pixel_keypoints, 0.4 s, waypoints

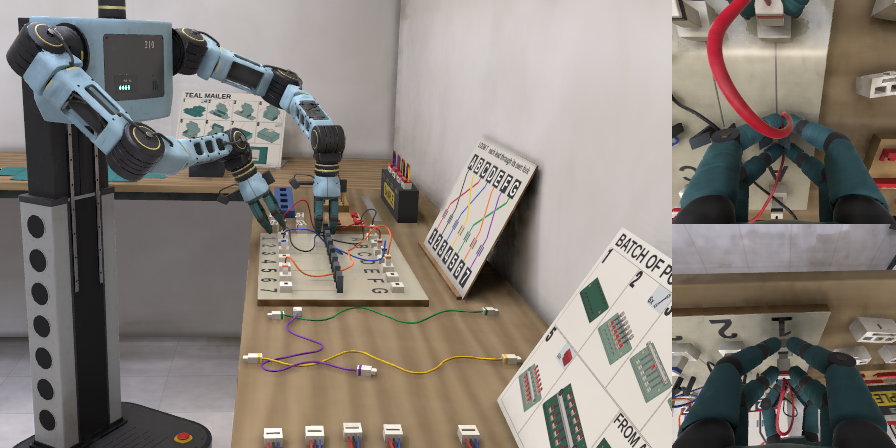R -150 -2 1912, 46 84 29, -9 -28 95, 4, tips 18 -10 132, 19 10 131, -19 13 132, -19 -13 132. L -26 10 1935, -3 97 24, -8 -24 97, 0, tips 19 6 130, 19 -9 130, -19 -8 130, -19 8 129. Base. Camera 509, 3 -97 -24

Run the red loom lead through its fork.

R414441502438507499438501503t500499500i500500500m500463475r500537475 L490433500t500497499i500508497m500507497r500493497 B500500500
